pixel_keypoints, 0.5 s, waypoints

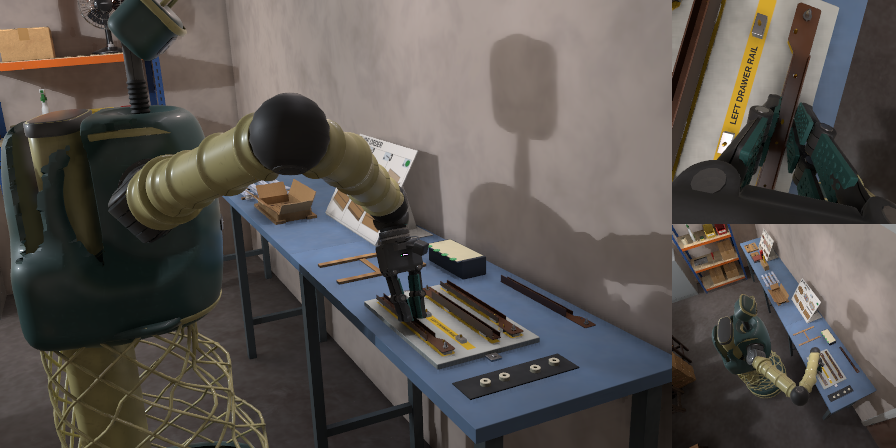R 156 181 1369, 20 98 -8, -93 17 -33, 19. Base. Camera 619, -7 -96 -28

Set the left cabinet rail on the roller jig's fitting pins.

R562521494588602497563610491 B500500500
